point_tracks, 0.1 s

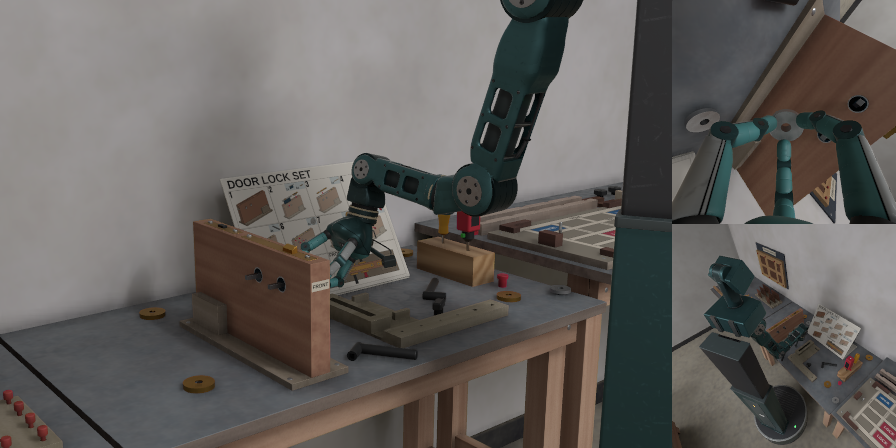R -42 106 1605, -61 69 -39, -38 -68 -62, 29, tips 0 -19 152, 22 13 152, -21 12 152. Base. Camera 592, 0 -97 -23
0: (350.9, 234.8, 1.652)
1: (318.0, 287.4, 1.620)
2: (307.8, 270.8, 1.590)
3: (0.000, -0.019, 0.152)
4: (0.022, 0.013, 0.152)
5: (-0.021, 0.012, 0.152)
base: (0.000, 0.000, 0.000)

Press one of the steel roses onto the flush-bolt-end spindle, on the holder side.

0: (355.5, 238.3, 1.653)
1: (313.7, 278.7, 1.602)
2: (308.9, 264.1, 1.585)
3: (0.000, -0.012, 0.149)
4: (0.010, 0.006, 0.147)
5: (-0.010, 0.006, 0.147)
